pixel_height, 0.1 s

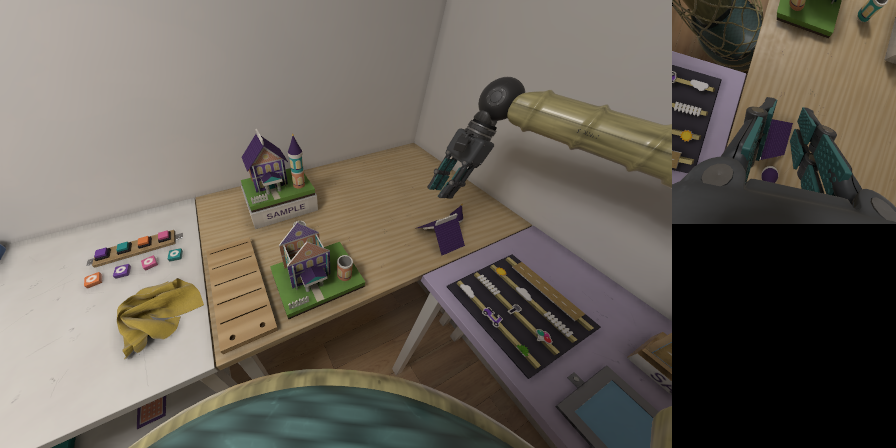R 289 416 558, -33 93 -15, -42 0 91, 30. Base. Head 5 45. Camera 621, 0 70 71, 100 0 0

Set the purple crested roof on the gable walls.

R454190183500500499500 B500500500
